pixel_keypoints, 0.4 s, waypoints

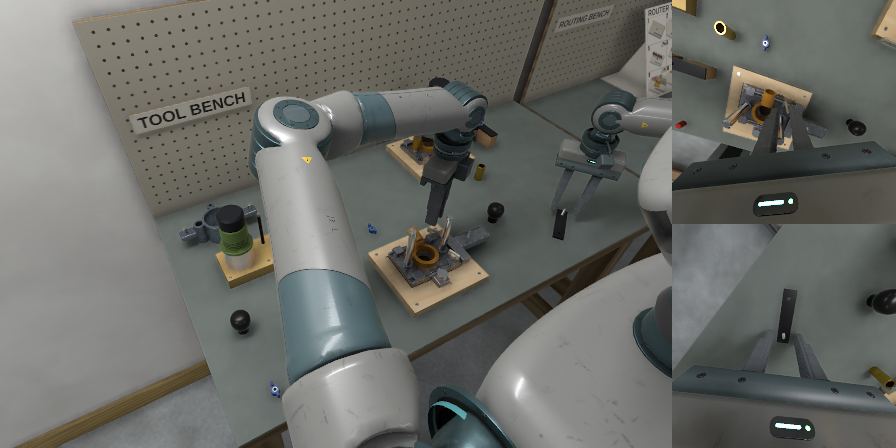R 561 -43 1061, 0 71 71, -90 -30 30, 41. L 211 -19 932, -1 71 71, 56 -58 59, 20. Base. Camera 761, 0 -70 -71

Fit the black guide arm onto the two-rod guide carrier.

R744426515738488514711477514 L575401405572467416562483413 B500500500
